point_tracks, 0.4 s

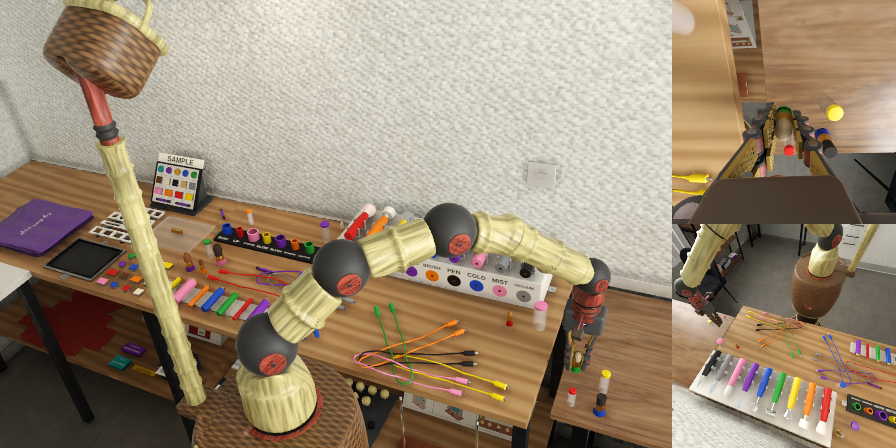R 605 344 1655, 9 82 57, 89 19 -41, 20. Base. Camera 1319, -11 -82 -57
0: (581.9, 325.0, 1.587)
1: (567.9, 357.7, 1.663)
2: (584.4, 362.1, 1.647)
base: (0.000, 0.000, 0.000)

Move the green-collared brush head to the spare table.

0: (581.7, 340.4, 1.612)
1: (568.6, 372.1, 1.688)
2: (584.4, 376.3, 1.672)
